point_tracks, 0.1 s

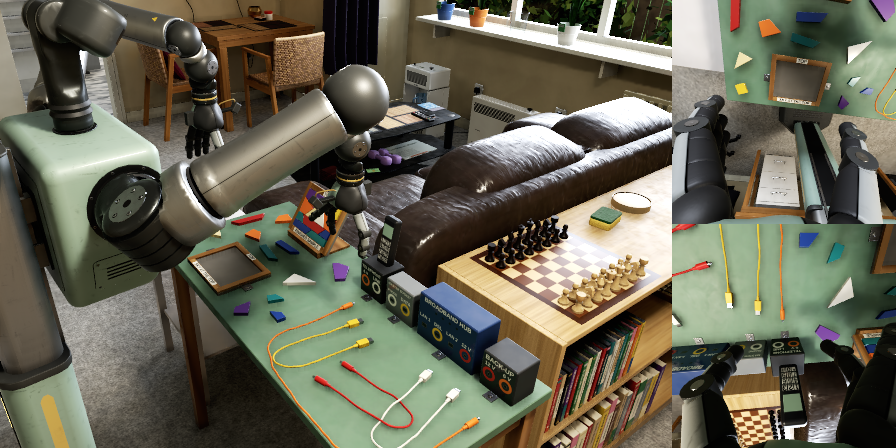R 23 33 1285, -4 85 52, -59 -44 67, 90, tips 0 -58 145, 23 103 129, 0 50 146, -23 103 129. L -312 -161 1431, -1 87 49, 63 38 -68, 126, tips 0 76 145, 23 -74 147, 0 -74 147, -23 -74 147. Base. Camera 857, 0 -87 -49
0: (348.1, 190.8, 1.222)
1: (360.5, 249.5, 1.248)
2: (330.8, 226.8, 1.322)
3: (0.000, -0.058, 0.145)
4: (0.023, 0.103, 0.129)
5: (0.000, 0.050, 0.146)
6: (-0.023, 0.103, 0.129)
10: (205.2, 112.0, 1.373)
11: (224.7, 167.7, 1.381)
12: (196.7, 149.9, 1.481)
13: (0.000, 0.076, 0.145)
14: (0.023, -0.074, 0.147)
15: (0.000, -0.074, 0.147)
16: (-0.023, -0.074, 0.147)
base: (0.000, 0.000, 0.000)

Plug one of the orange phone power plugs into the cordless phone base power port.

0: (346.4, 212.0, 1.245)
1: (355.6, 267.3, 1.279)
2: (331.3, 246.5, 1.342)
3: (0.000, -0.050, 0.145)
5: (0.000, 0.039, 0.140)
10: (205.3, 112.0, 1.373)
11: (224.8, 167.7, 1.381)
12: (196.8, 149.9, 1.481)
